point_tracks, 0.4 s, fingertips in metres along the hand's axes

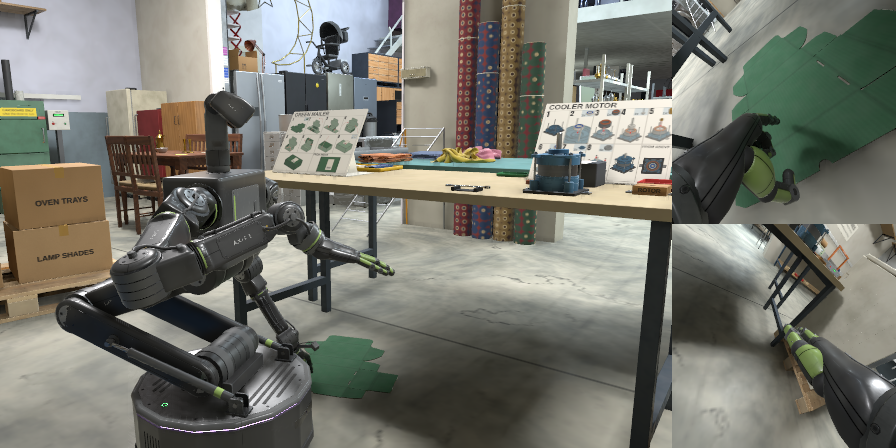R 24 146 1143, 18 95 24, 93 -25 28, 30, tips 56 104 74, 26 143 97, 4 153 102, -18 145 97, -40 123 85. L -125 589 1974, 1 99 12, -32 11 -94, 50, tips 16 -17 107, 21 -120 118, 6 -44 75, -10 -40 66, -21 -39 60. Base. Camera 968, -1 -98 -18
0: (336.0, 237.8, 1.114)
1: (335.5, 292.7, 1.136)
2: (356.3, 286.3, 1.149)
3 thumb: (0.056, 0.104, 0.074)
4 index: (0.026, 0.143, 0.097)
5 middle: (0.004, 0.153, 0.102)
6 ring: (-0.018, 0.145, 0.097)
7 little: (-0.040, 0.123, 0.085)
10: (301.4, 347.6, 1.960)
11: (298.4, 381.8, 1.941)
12: (305.5, 374.5, 2.007)
13 thumb: (0.016, -0.017, 0.107)
14 index: (0.021, -0.120, 0.118)
15 middle: (0.006, -0.044, 0.075)
16 ring: (-0.010, -0.040, 0.066)
17 little: (-0.021, -0.039, 0.060)
base: (0.000, 0.000, 0.000)

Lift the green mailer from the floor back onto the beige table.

0: (336.0, 237.9, 1.114)
1: (335.5, 292.8, 1.136)
2: (356.4, 286.4, 1.150)
4 index: (0.027, 0.143, 0.098)
7 little: (-0.040, 0.123, 0.086)
10: (301.0, 348.1, 1.956)
11: (298.9, 382.1, 1.944)
12: (305.9, 373.7, 2.010)
13 thumb: (0.016, -0.016, 0.106)
14 index: (0.021, -0.119, 0.118)
15 middle: (0.006, -0.043, 0.074)
16 ring: (-0.010, -0.040, 0.067)
17 little: (-0.021, -0.039, 0.059)
